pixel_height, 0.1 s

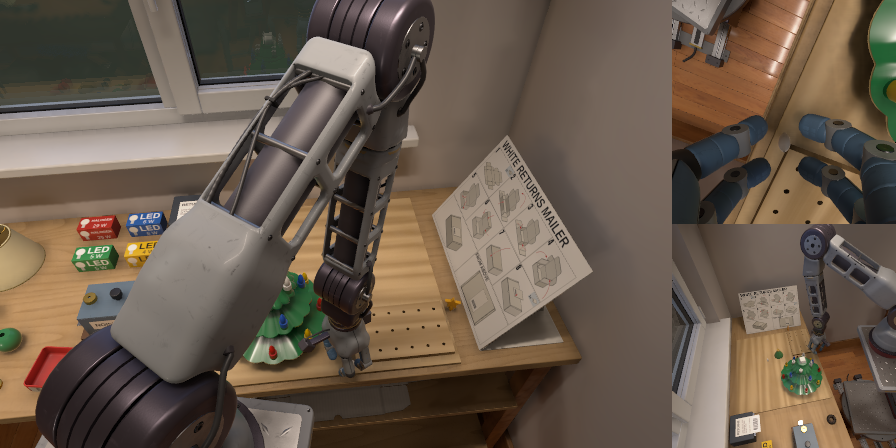R 4 832 418, 1 100 0, -50 1 87, 22, tips 18 -19 147, 18 19 147, -18 19 147, -18 -19 147. Base. Camera 908, -1 73 69, 100 2 0

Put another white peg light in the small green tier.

R345361059500500500499t500501500i500499500m500499500r500501500 B500500500
